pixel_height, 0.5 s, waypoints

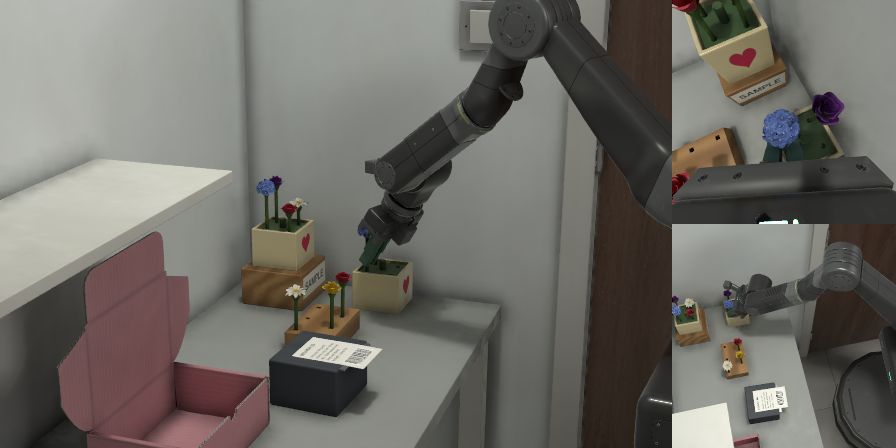R 55 662 1900, -40 85 35, 66 0 75, 5. Camera 757, 0 30 95, 100 1 0

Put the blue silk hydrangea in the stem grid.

R368256095500500500513
